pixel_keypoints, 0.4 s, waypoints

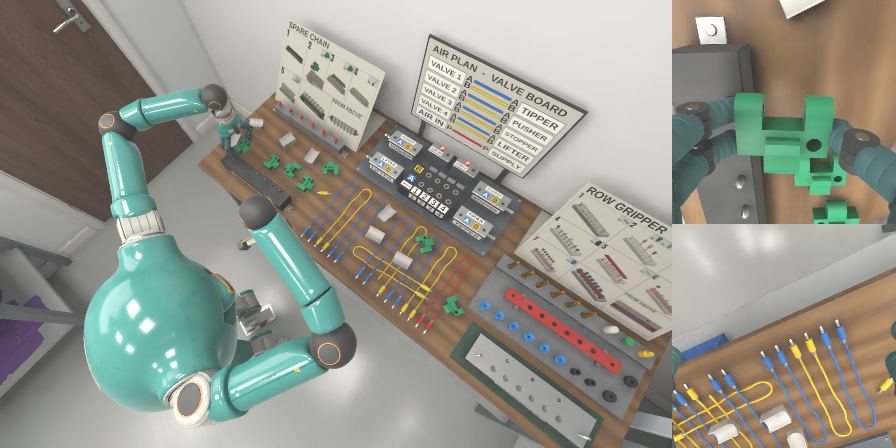R -141 62 862, 6 36 93, -47 -81 34, 126, tips 0 -75 146, 12 74 147, -12 74 147. L -339 -283 1162, 6 37 93, 69 -68 22, 49, tips 0 33 145, 12 -33 147, -12 -33 147. Base. Camera 1905, -6 -36 -93

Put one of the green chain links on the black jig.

R435511500 L377360482396385484386400485t500470490i500525494m500525494
